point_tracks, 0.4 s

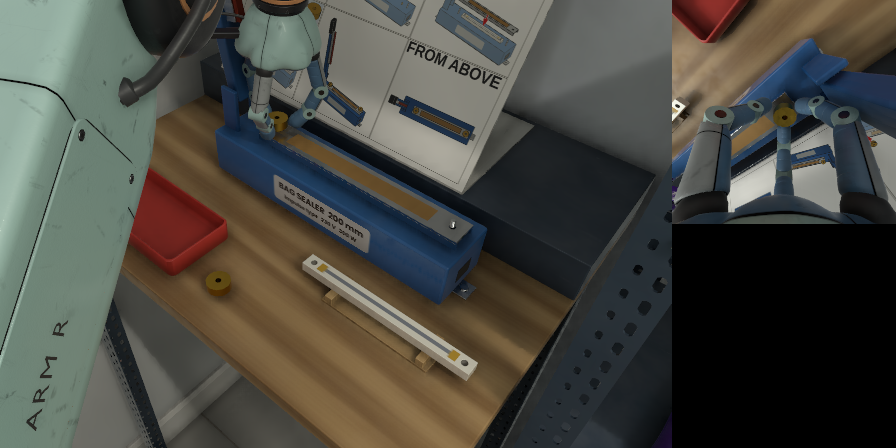R -74 -133 729, -10 68 73, 33 -67 67, 32, tips 0 -24 147, 20 12 146, -21 12 147. Base. Camera 517, 4 -72 -70
0: (278.3, 27.4, 0.641)
1: (266.8, 127.9, 0.711)
2: (283.3, 105.2, 0.746)
3: (0.000, -0.024, 0.147)
4: (0.020, 0.012, 0.146)
5: (-0.021, 0.012, 0.147)
base: (0.000, 0.000, 0.000)

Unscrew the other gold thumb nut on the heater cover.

0: (278.5, 27.8, 0.641)
1: (267.9, 122.2, 0.720)
2: (283.1, 110.7, 0.738)
3: (0.000, -0.017, 0.146)
4: (0.016, 0.009, 0.146)
5: (-0.015, 0.009, 0.145)
